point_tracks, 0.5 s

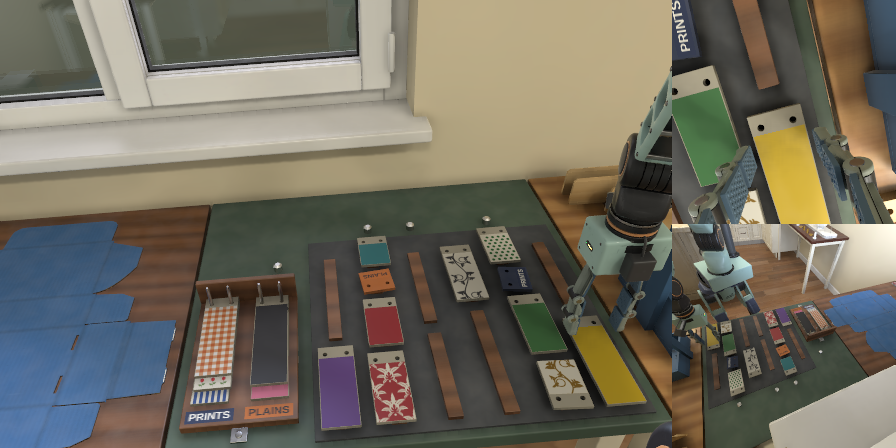R 398 145 830, 4 78 62, 100 -8 2, 60. Camera 703, -5 -78 -62
0: (616.6, 259.7, 0.755)
1: (569.0, 319.6, 0.829)
2: (620.5, 315.4, 0.831)

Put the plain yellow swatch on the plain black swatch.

0: (614.8, 263.4, 0.759)
1: (566.7, 322.8, 0.833)
2: (620.5, 318.3, 0.835)
